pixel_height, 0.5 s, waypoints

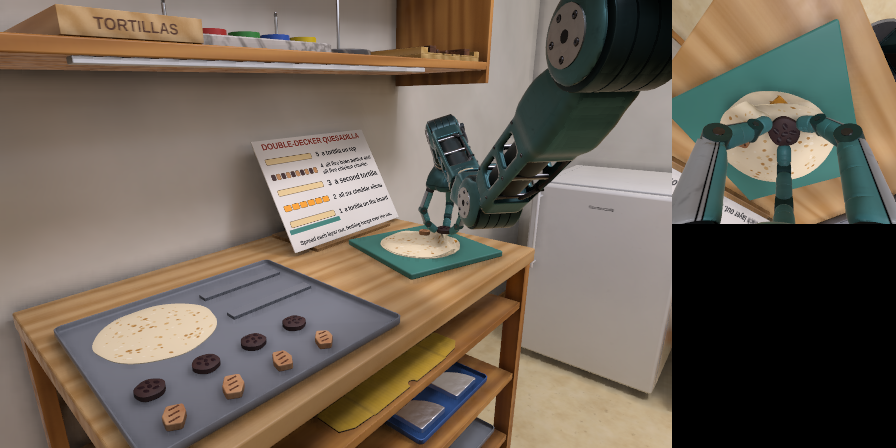R 258 320 1036, -1 100 -1, -42 -1 -91, 34, tips 0 -25 152, 22 13 152, -22 13 152. Base. Camera 384, -1 28 96, 100 3 0

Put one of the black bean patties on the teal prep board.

R444234039501501500485t500508497i490494496m510494496 B500500500
